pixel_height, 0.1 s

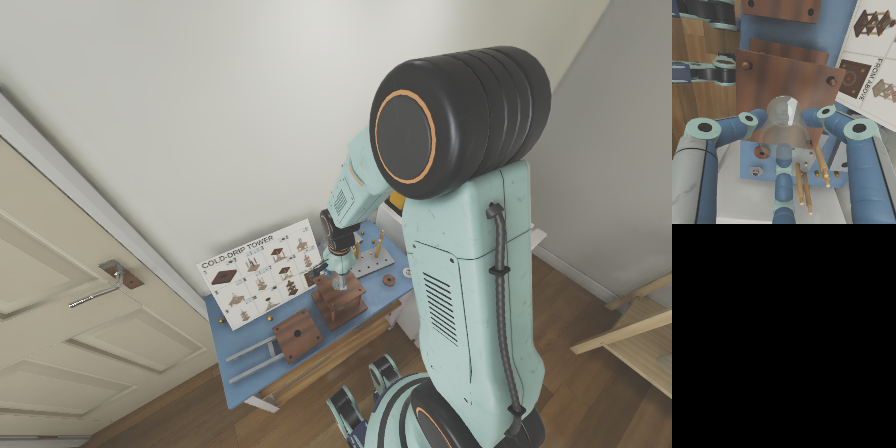R 9 622 361, 0 100 0, -19 0 98, 39, tips 0 -27 145, 24 14 146, -24 14 145. Base. Camera 811, 0 73 69, 100 0 0

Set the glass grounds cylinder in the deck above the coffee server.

R338277183500500500485t500521491i470485483m529485484 B500500500
